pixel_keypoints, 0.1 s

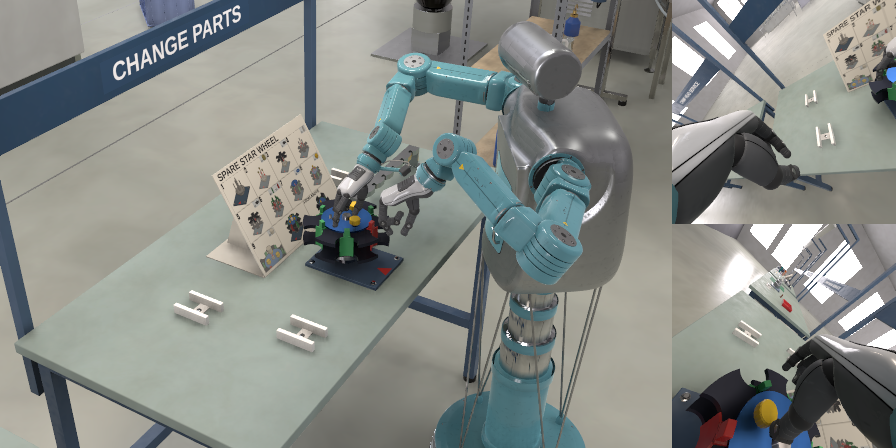R 28 -12 2205, -16 89 43, -71 20 -68, 48, tips -2 1 121, 15 86 126, 6 43 74. L 129 13 1840, -1 84 54, 100 0 1, 6, tips 15 -32 124, 16 -62 125, 6 -44 74. Base. Camera 1348, 1 -84 -54

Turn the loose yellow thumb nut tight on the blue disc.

R517432496519492497500502494t517498502i500500500m500500500 L562435500568508500552507500t500500500i500500500m500500499
